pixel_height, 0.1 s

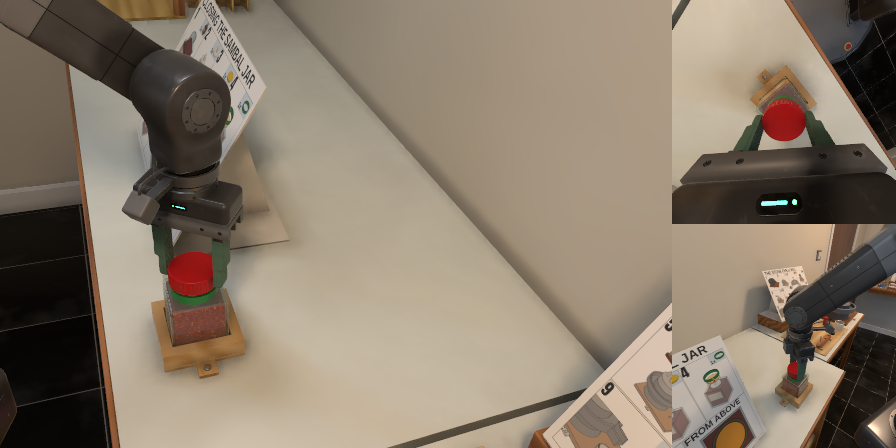R -130 512 589, 0 100 0, -97 0 26, 58. Base. Camera 628, 5 59 81, 100 -8 0

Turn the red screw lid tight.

R193269114500501500518 B500500500
